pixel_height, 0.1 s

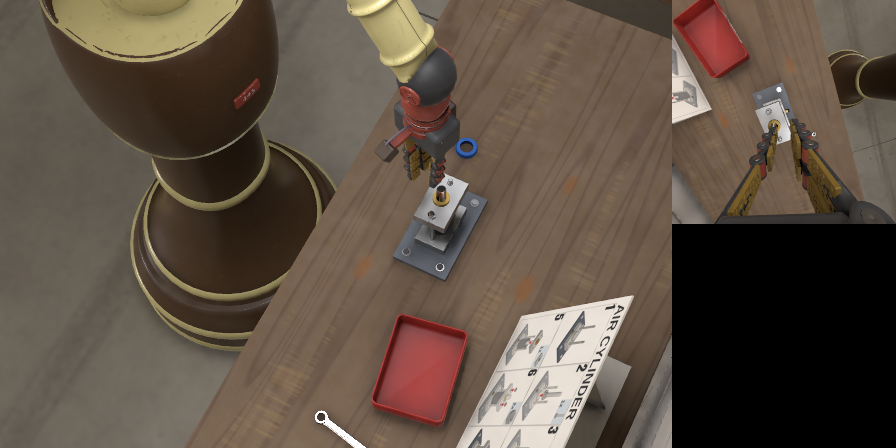R 23 1564 836, 0 100 1, -69 0 72, 21. Camera 1767, -7 90 43, 100 8 0

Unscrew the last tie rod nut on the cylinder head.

R427194187499509500500
